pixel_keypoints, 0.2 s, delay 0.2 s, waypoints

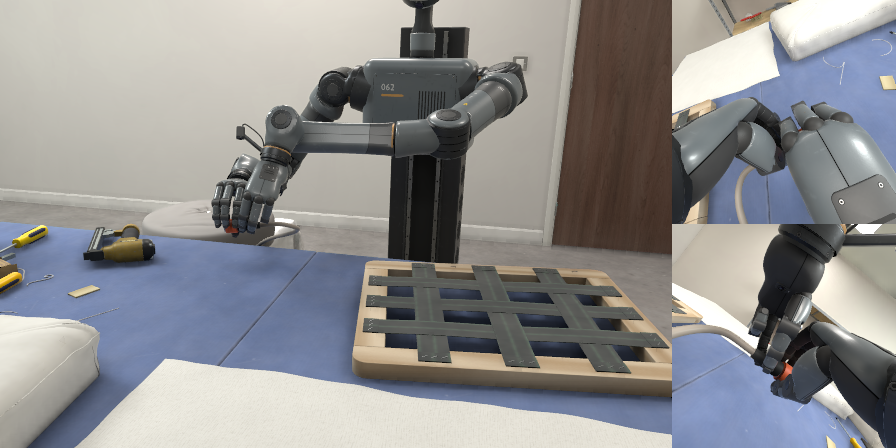R -214 2 1205, -7 90 -43, -6 -44 -90, 25, tips 16 24 124, 25 64 124, 6 66 125, -14 58 121. L -184 -1 1205, -28 85 44, 6 -44 89, 11, tips 16 -32 123, 25 -63 125, 6 -58 124, -13 -40 61. Camera 481, 1 -96 -29

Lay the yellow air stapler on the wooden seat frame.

R398426501394509509386489493t501488500i501515501m500514500r498520500 L425421499414494495412501503t504467485i498520492m500515492r500500497
